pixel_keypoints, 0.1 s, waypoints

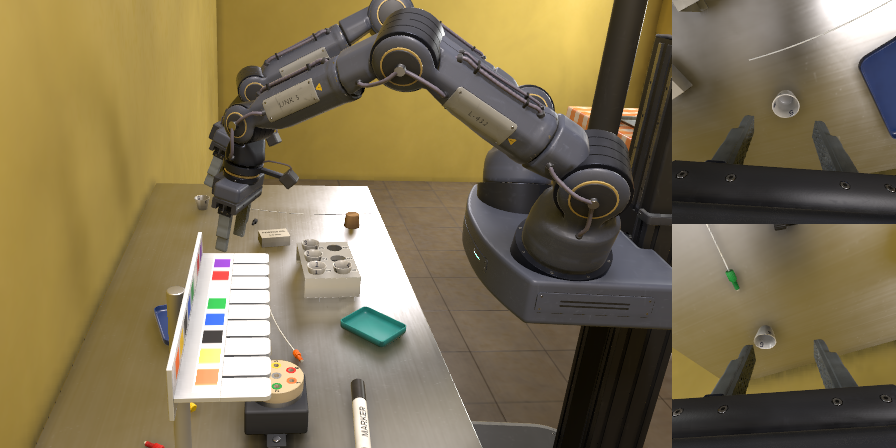R -264 -107 1418, -42 80 43, -23 36 -90, 62. L -193 23 1176, -22 88 43, -30 36 -88, 62. Base. Camera 564, 5 -92 -39

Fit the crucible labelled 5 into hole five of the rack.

R384363534376422534358438537 L405429500386529502405506498 B500500500
